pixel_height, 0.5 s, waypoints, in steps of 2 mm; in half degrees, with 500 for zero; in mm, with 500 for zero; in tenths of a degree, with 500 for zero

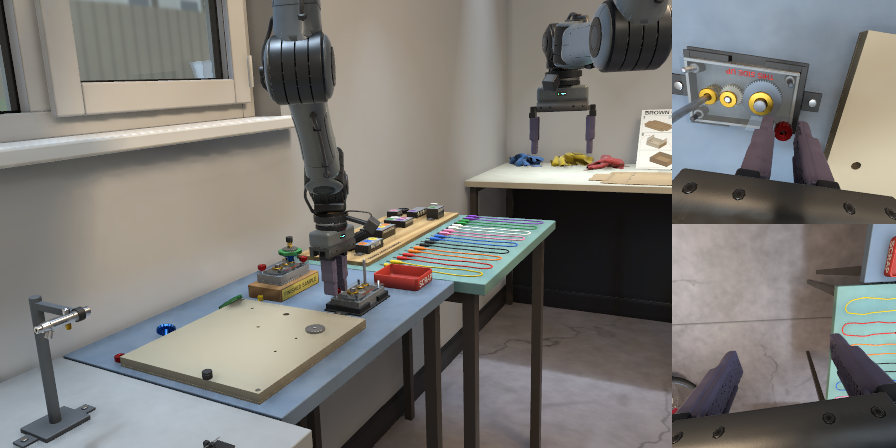R 453 140 1260, 0 100 0, -92 0 40, 94. L -22 391 1196, 1 100 -1, -56 0 -83, 24. Base. Camera 1239, -1 21 98, 100 6 0

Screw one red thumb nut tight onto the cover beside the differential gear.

R561146550 L335286424501537501476 B500500500
